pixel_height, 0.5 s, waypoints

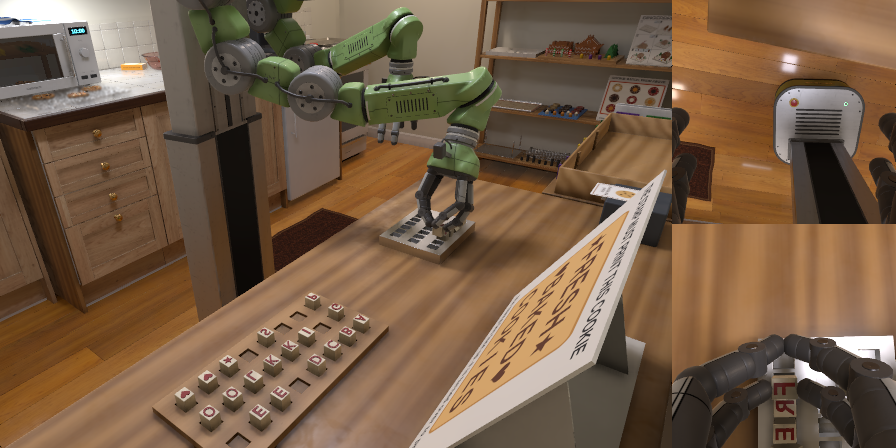R 186 414 808, -28 88 -38, -80 0 60, 0, tips 18 -6 146, 18 7 146, -18 16 146, -18 -16 147. L 158 359 1226, 0 100 0, -46 0 -89, 126, tips 18 74 147, 18 -74 147, -18 -74 147, -18 74 147. Base. Camera 486, -1 46 89, 100 2 0

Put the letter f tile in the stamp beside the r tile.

R436226060500500500501t500502499i500496499m500496498r500505498 L397130127500500500500 B500500500
